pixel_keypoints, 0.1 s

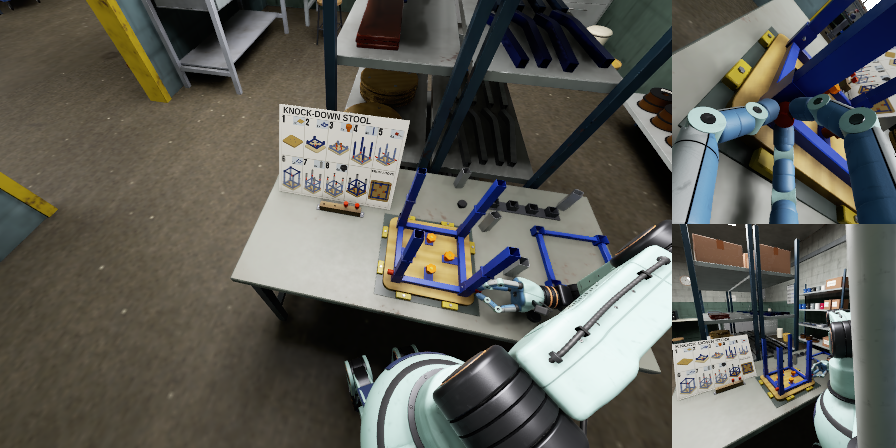R 426 197 738, -97 -3 25, 12 -94 32, 11, tips 0 -13 145, 12 6 145, -12 6 145. Base. Camera 783, 0 -55 -84

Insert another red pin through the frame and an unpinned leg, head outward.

R684603502639603503638591500t500518489i475487482m524486483 B500500500
